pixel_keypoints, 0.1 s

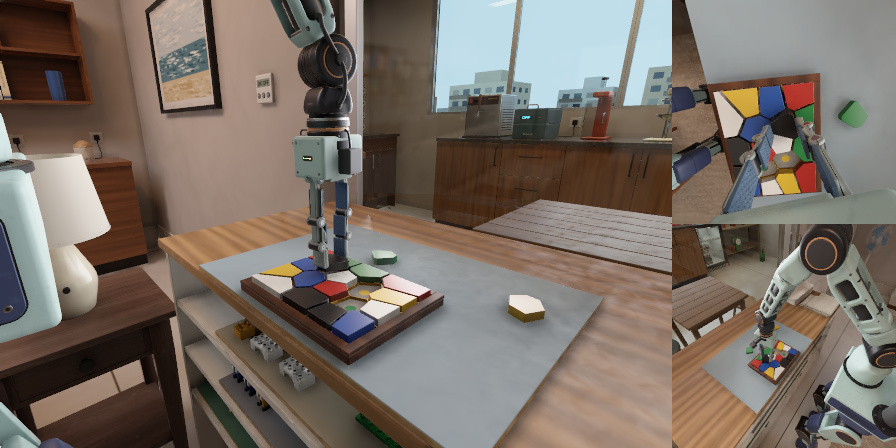R -8 42 570, 2 96 28, 62 -23 75, 40. Base. Camera 271, -2 -96 -29

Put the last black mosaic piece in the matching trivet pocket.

R492435505484549511503536498
